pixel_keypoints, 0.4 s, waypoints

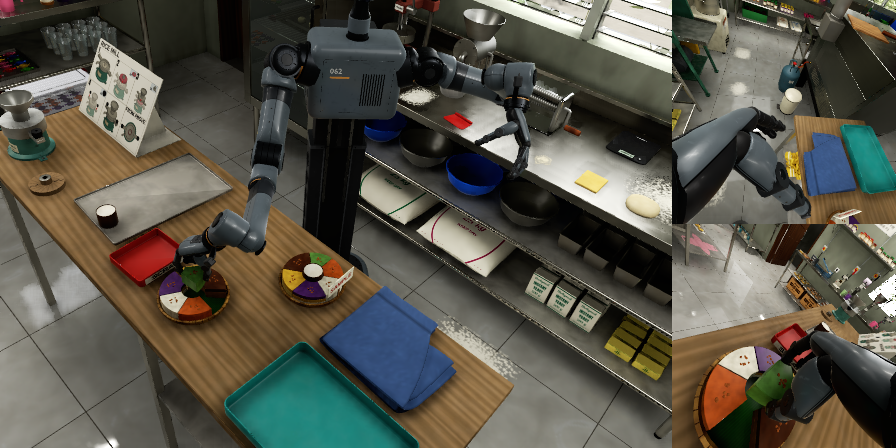R -380 129 1436, -10 74 67, -93 -31 21, 34, tips 17 11 123, 26 78 125, 6 45 63, -14 43 56. L 412 -169 1380, -71 70 9, -70 -71 7, 96, tips 17 13 122, 29 -106 123, 6 -107 125, -18 -107 121. Base. Camera 1188, 9 -74 -67

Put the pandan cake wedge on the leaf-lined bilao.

R375541498384593498372583499t502515498i499485498m500500500r500500500 L692351500642377500674424500 B500500500
